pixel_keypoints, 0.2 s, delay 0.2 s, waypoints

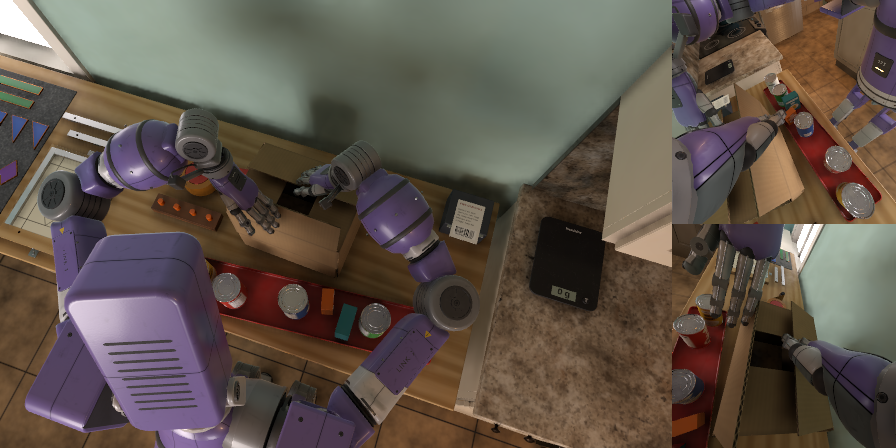R -11 -39 1003, 16 58 80, -65 -54 53, 30, tips 56 104 74, 26 143 97, 4 154 101, -18 145 98. L -230 -27 949, -41 36 84, -88 -41 -25, 28, tips 56 -104 74, 27 -144 97, 4 -151 106, -13 -145 96. Base. Camera 1219, 1 -34 -94

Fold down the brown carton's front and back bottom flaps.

R484419503500480504488466500t500500500i502500500m501498501r500500499 L414427536390456531412471532t499500500i500500500m500496495r494499500 B501501500
